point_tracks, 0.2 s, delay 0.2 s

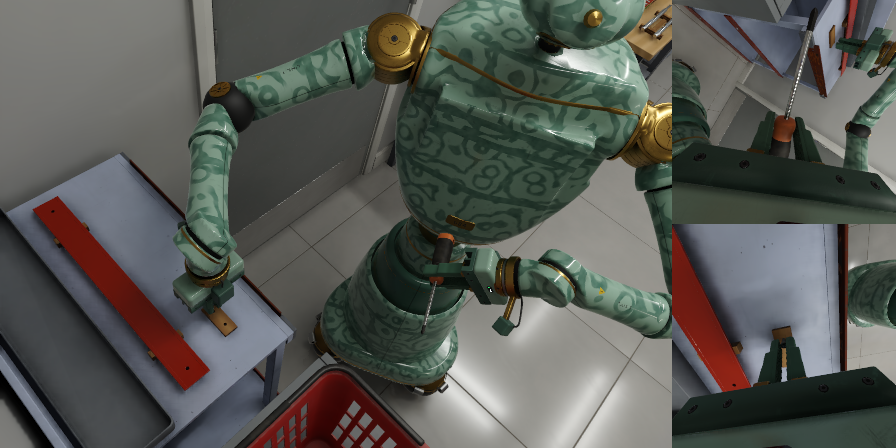R -222 143 947, -14 56 81, 69 -53 49, 8. L 177 94 952, -82 4 56, -47 -60 -65, 26. Base. Camera 1838, 14 -57 -81
0: (207.6, 269.9, 0.849)
1: (205.1, 307.6, 0.940)
2: (217.6, 298.1, 0.953)
10: (499.5, 276.3, 0.885)
11: (428.5, 268.2, 0.938)
12: (437.4, 281.9, 0.967)
base: (0.000, 0.000, 0.000)

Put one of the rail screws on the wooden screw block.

0: (208.1, 272.7, 0.854)
1: (207.3, 308.5, 0.947)
2: (216.3, 301.6, 0.957)
10: (499.7, 276.3, 0.885)
11: (431.2, 272.1, 0.946)
12: (435.1, 278.1, 0.959)
